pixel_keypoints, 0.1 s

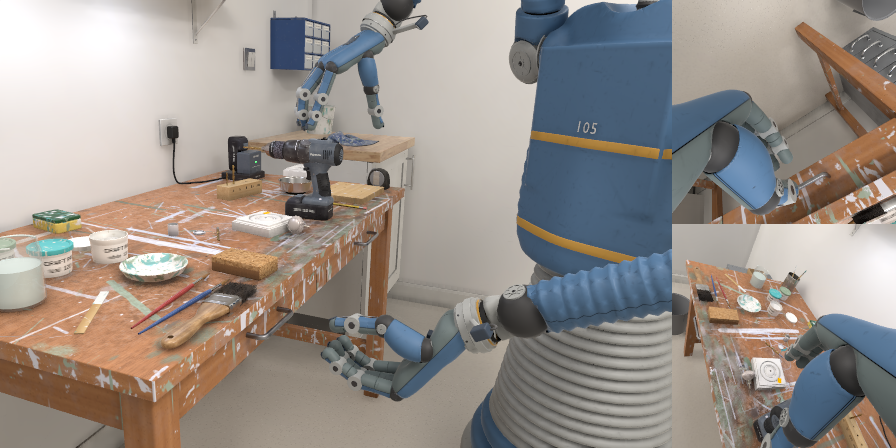R 21 -250 1292, -3 96 27, -91 9 -41, 154, tips 26 -17 196, 37 167 199, 7 168 200, -22 168 194. L 6 204 932, -92 -26 31, 16 -94 -32, 29, tips 26 -47 198, 37 -102 200, 7 -103 199, -22 -104 194. Camera 480, 3 -96 -27

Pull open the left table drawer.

R509268500539344500474345500 L551701510489651511484683509t500501500i500501500m500500500r500500500
